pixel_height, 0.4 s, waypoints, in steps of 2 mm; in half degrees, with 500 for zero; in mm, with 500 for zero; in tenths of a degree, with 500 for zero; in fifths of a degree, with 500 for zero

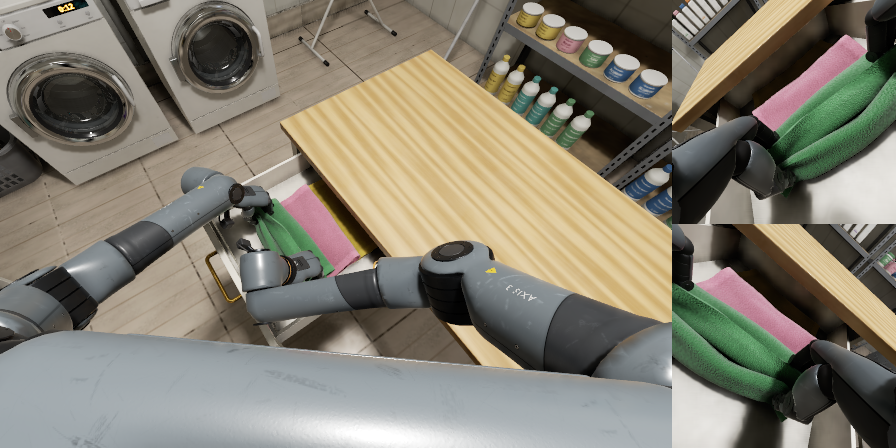R -90 771 262, -13 99 -8, 81 15 57, 10, tips 17 36 123, 25 62 124, 6 62 125, -14 58 121. L -213 773 428, -11 99 -8, -81 -14 -58, 10, tips 17 -35 123, 25 -61 125, 6 -62 125, -14 -58 121. Base. Head 5 62. Camera 1482, 0 88 47, 100 0 0

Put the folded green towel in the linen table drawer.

R298276356498500503519t499486501i500507500m500508500r499511500 L257219356498501502518t500512500i501493500m500494500r499490500 B500500500 E499500
